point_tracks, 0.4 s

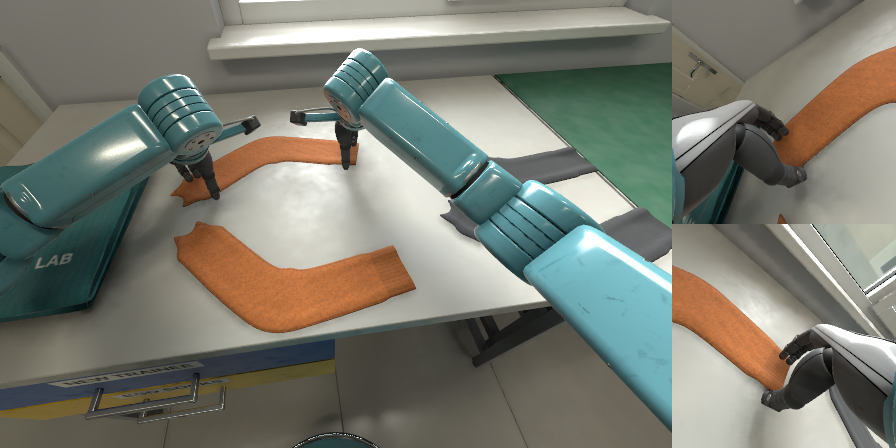R 24 -154 590, 0 58 81, 11 -81 58, 58, tips 15 11 124, 21 83 126, 4 84 125. L -253 -78 531, -3 59 80, 74 56 -38, 58, tips 15 -11 125, 21 -83 126, 4 -84 125. Base. Head 0 52. Camera 1193, 0 -62 -79
0: (348.5, 96.8, 0.493)
1: (344.8, 163.1, 0.568)
2: (348.0, 139.0, 0.613)
3: (0.015, 0.011, 0.124)
4: (0.021, 0.083, 0.126)
5: (0.004, 0.084, 0.125)
10: (175.4, 127.4, 0.434)
11: (213.9, 192.6, 0.516)
12: (191.4, 172.1, 0.546)
13: (0.015, -0.011, 0.125)
14: (0.021, -0.083, 0.126)
15: (0.004, -0.084, 0.125)
base: (0.000, 0.000, 0.000)
head: (0.002, 0.907)

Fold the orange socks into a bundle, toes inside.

0: (347.7, 101.1, 0.499)
1: (344.2, 166.0, 0.574)
2: (347.4, 142.0, 0.619)
10: (177.3, 131.8, 0.440)
11: (215.1, 195.5, 0.522)
12: (192.8, 175.1, 0.552)
13: (0.015, -0.011, 0.124)
